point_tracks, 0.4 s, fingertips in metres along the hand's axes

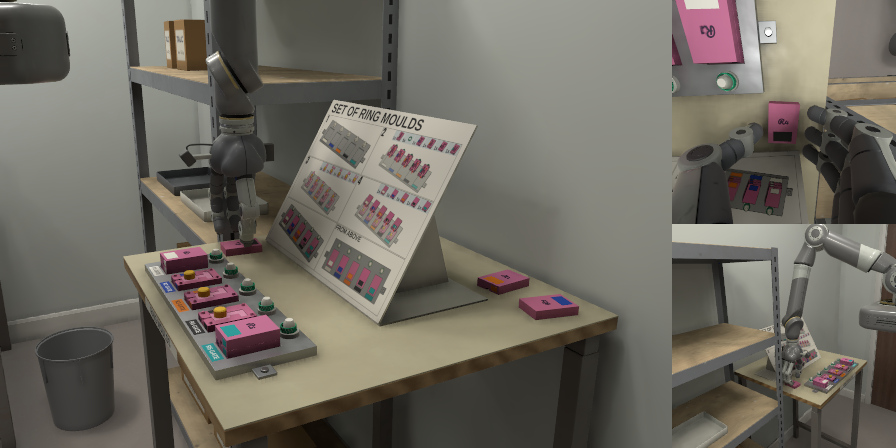R -175 5 1145, -1 95 31, -39 -29 87, 56, tips 0 -41 175, 30 39 178, 0 39 177, -30 39 178. Base. Camera 376, 0 -96 -28
0: (237.3, 162.0, 1.108)
1: (245.1, 232.3, 1.112)
2: (234.6, 220.0, 1.179)
3 thumb: (0.000, -0.041, 0.175)
4 index: (0.030, 0.039, 0.178)
5 middle: (0.000, 0.039, 0.177)
6 ring: (-0.030, 0.039, 0.178)
base: (0.000, 0.000, 0.000)

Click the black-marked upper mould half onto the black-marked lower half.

0: (237.1, 172.9, 1.112)
1: (244.8, 242.9, 1.116)
2: (234.4, 230.0, 1.183)
4 index: (0.030, 0.038, 0.178)
5 middle: (0.000, 0.038, 0.177)
